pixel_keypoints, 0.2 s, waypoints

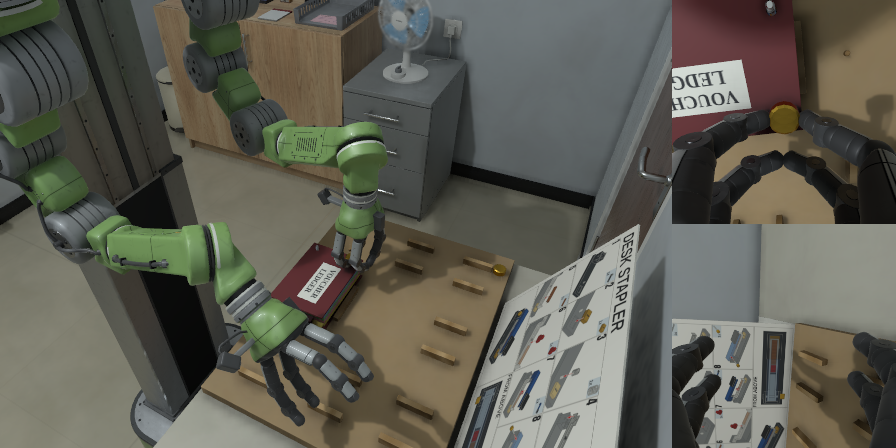R -10 229 660, 65 76 -4, -54 50 68, 114, tips 18 -65 147, 18 65 147, -18 65 147, -18 -65 146. L 47 70 964, 3 76 65, 60 -53 59, 21, tips 19 18 147, 18 -18 146, -18 -7 143, -18 7 143. Base. Camera 1619, -3 -76 -64

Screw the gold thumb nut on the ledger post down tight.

R434652500t500499500i500499500m500500500r500500500 L520484495526552487514558504t500490496i500512495m500502499r500498499 B500500500
